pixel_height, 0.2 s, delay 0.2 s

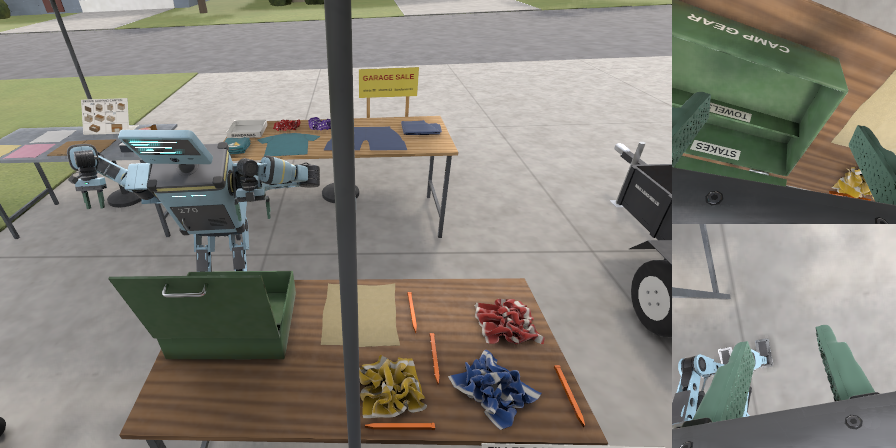R -1106 895 1541, 1 95 -30, -100 0 -3, 50. L -383 913 1429, 3 96 -29, 100 -1 7, 110. Base. Camera 1265, -3 56 83, 100 5 0

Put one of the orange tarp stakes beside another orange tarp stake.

R094205370 L253216352 B492526461
